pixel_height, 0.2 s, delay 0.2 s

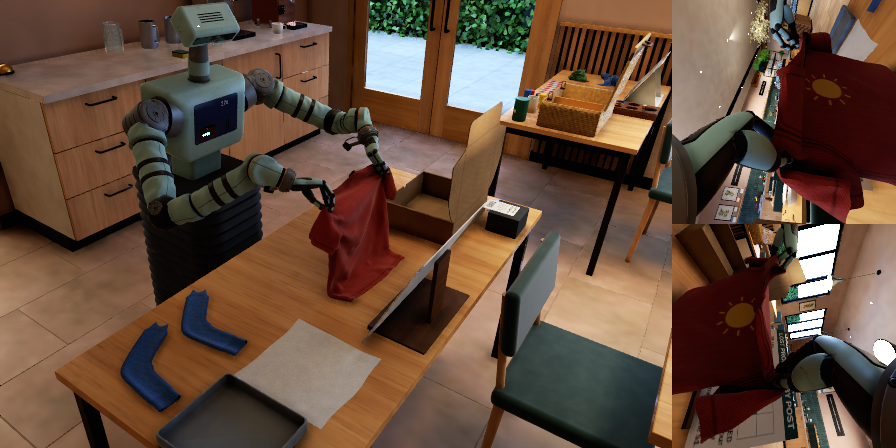R -8 678 1244, 52 77 -36, 83 -37 42, 0, tips 11 37 105, 18 43 106, 2 44 105. L 159 678 1492, 52 78 -36, 9 36 93, 0, tips 9 -38 103, 18 -39 105, 2 -43 108. Base. Camera 968, 1 50 87, 100 -2 0

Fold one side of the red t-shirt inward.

R315216257504499507501t507536478i497475486m502488494 L372178257504500506500t509467480i496523486m503517489 B500500500
